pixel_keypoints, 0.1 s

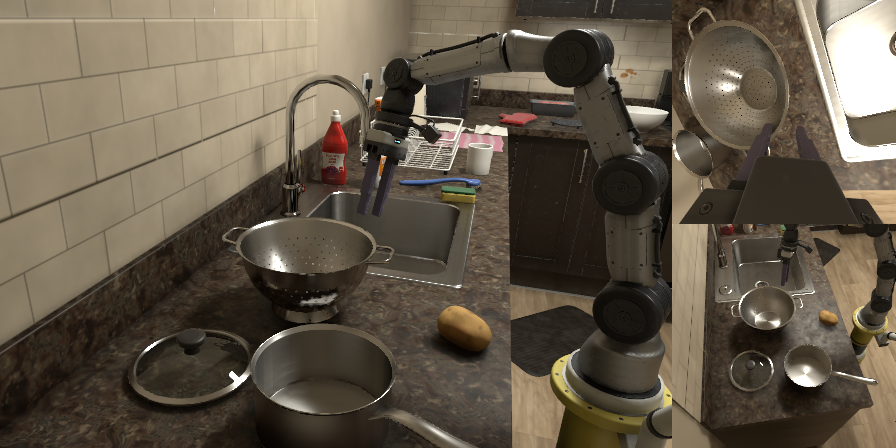R 63 -28 966, -24 96 13, 63 5 77, 35. Camera 491, 3 -93 -37

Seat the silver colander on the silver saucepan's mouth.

R533394523508487523526489522
